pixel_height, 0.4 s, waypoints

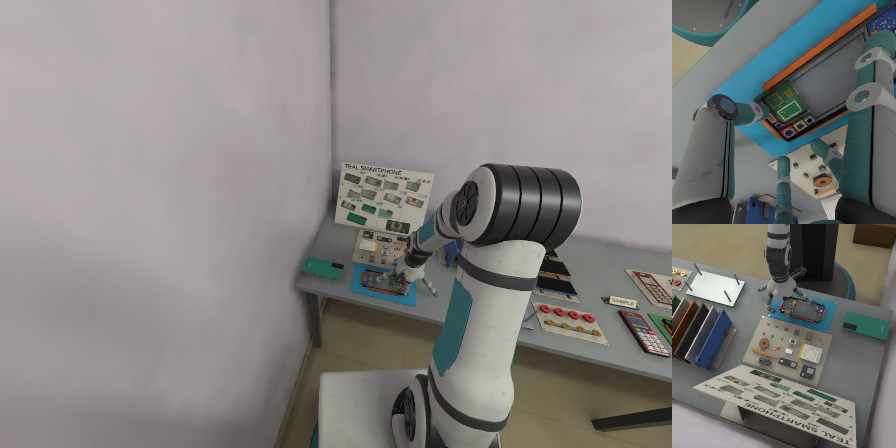R 265 753 483, 3 99 14, 24 -14 96, 70, tips 0 -41 145, 111 -36 131, 26 35 146, -26 35 147, -112 -36 130. Base. Camera 780, 0 69 73, 100 0 0

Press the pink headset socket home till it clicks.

R404276043504500499486t500507490i502499498m495493490r505493490l499500499 B501500500
